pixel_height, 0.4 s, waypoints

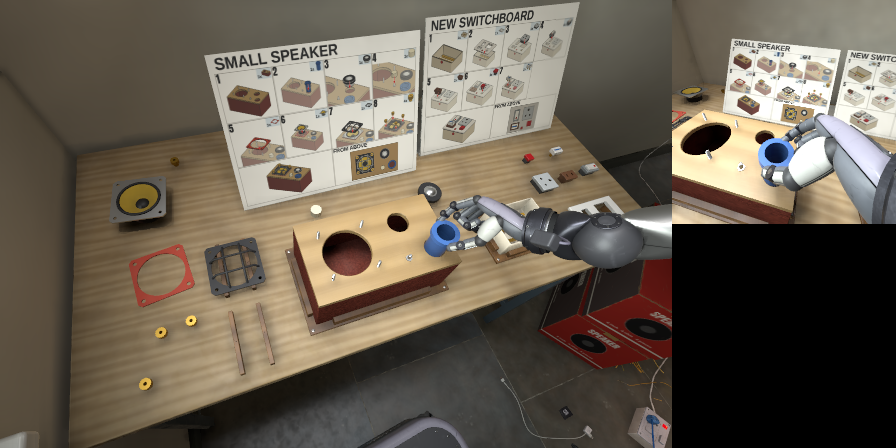R 225 461 274, -67 73 -13, -18 1 98, 23, tips 12 15 104, 12 64 105, 5 38 53, -9 36 47. Base. Camera 630, 8 85 52, 100 -9 0

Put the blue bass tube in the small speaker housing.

R444236157501500499485t506544479i509453475m500500501r500500501
